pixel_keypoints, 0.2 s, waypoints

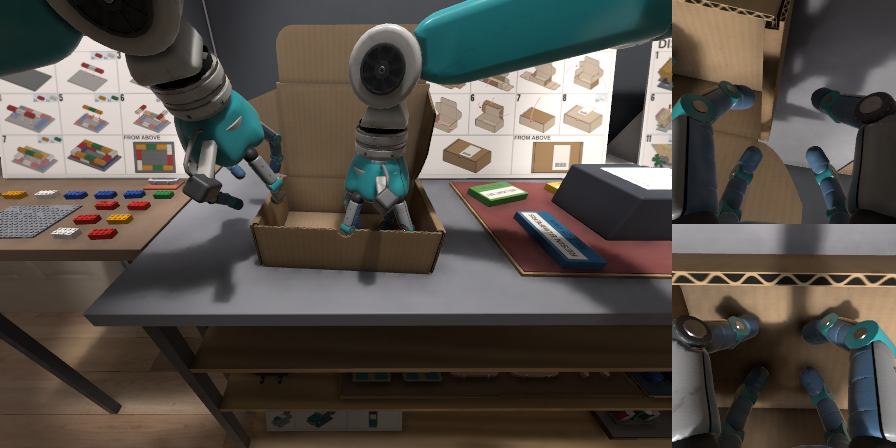R 55 15 373, 1 82 58, -67 -42 61, 47, tips 0 -33 121, 27 0 120, 0 27 120, -27 0 121. L -111 -56 337, 10 46 88, -61 73 -31, 57, tips 0 36 123, 37 0 124, 0 -35 123, -35 0 123. Base. Head 0 36. Camera 241, 0 -81 -58

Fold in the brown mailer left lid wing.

R542419529553545521518511528t500501501i506500502m500506502r494500502 L359306533395464490438407499t500500500i499500500m500499500r500500500 B500500500 E500500
